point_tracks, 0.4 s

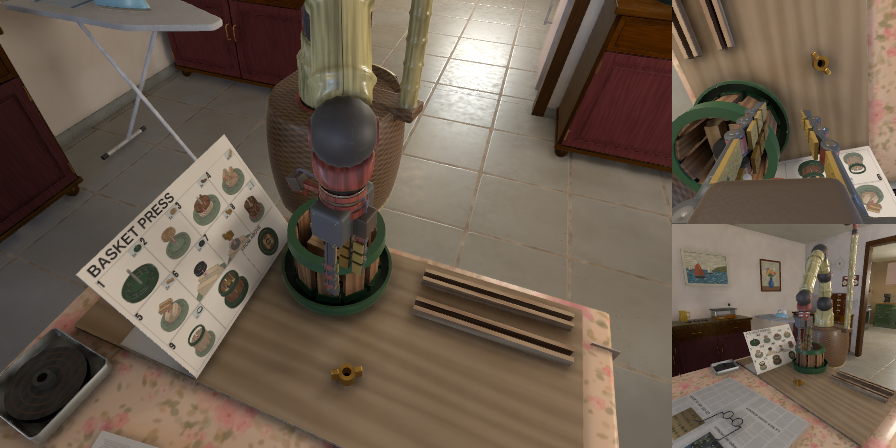R 11 81 675, 1 68 73, -55 62 -57, 45. Base. Camera 1519, 0 -70 -71
0: (341.8, 222.7, 0.587)
1: (351.7, 258.7, 0.693)
2: (330.9, 285.3, 0.656)
base: (0.000, 0.000, 0.000)

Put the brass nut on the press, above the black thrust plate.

0: (346.1, 289.8, 0.589)
1: (347.6, 313.5, 0.699)
2: (342.8, 348.3, 0.655)
